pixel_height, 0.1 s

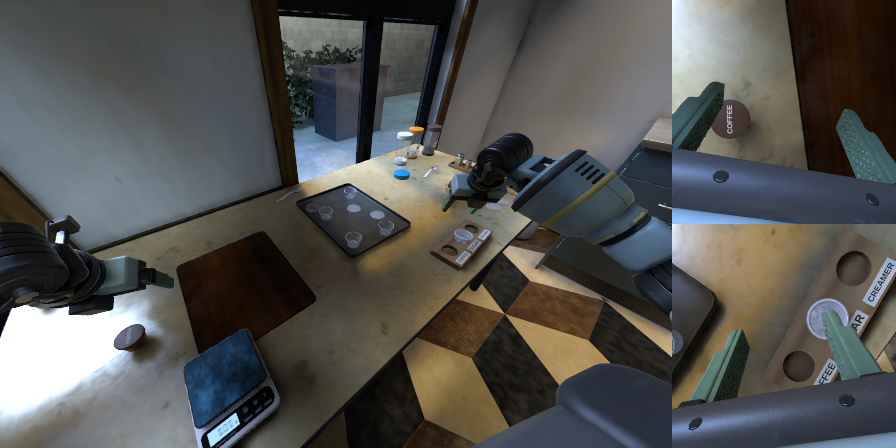R 347 363 521, 7 90 44, 99 0 -15, 63. L -379 362 252, -16 87 46, 95 1 31, 96. Base. Head -17 39. Camera 497, 0 63 78, 100 0 0

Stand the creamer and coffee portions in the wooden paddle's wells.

R457207133499500500500 L136288133500500500500 B536512550 E501500
